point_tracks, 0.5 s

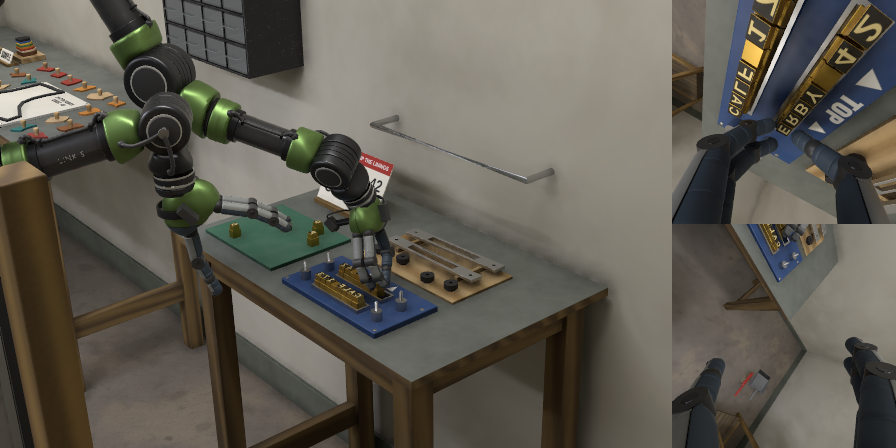R -132 45 1526, 70 62 35, 71 -67 -22, 126, tips 0 -75 146, 12 74 147, -12 74 147. L 81 99 1845, 21 98 6, 49 -16 86, 15, tips 0 17 145, 12 -18 146, -12 -13 146. Base. Camera 888, -4 -91 -41
0: (186.2, 202.4, 1.485)
1: (213.2, 285.0, 1.543)
2: (280.5, 220.2, 1.510)
3: (0.000, -0.075, 0.146)
4: (0.012, 0.074, 0.147)
5: (-0.012, 0.074, 0.147)
10: (366.1, 212.9, 1.837)
11: (384.3, 275.7, 1.860)
12: (375.5, 279.7, 1.830)
13: (0.000, 0.017, 0.145)
14: (0.012, -0.018, 0.146)
15: (-0.012, -0.013, 0.146)
base: (0.000, 0.000, 0.000)

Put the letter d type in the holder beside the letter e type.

0: (186.2, 202.4, 1.485)
1: (213.2, 285.0, 1.543)
2: (280.4, 220.1, 1.510)
10: (357.2, 191.2, 1.858)
11: (376.0, 253.3, 1.881)
12: (366.6, 257.2, 1.849)
13: (0.000, 0.018, 0.145)
14: (0.012, -0.017, 0.146)
15: (-0.012, -0.016, 0.146)
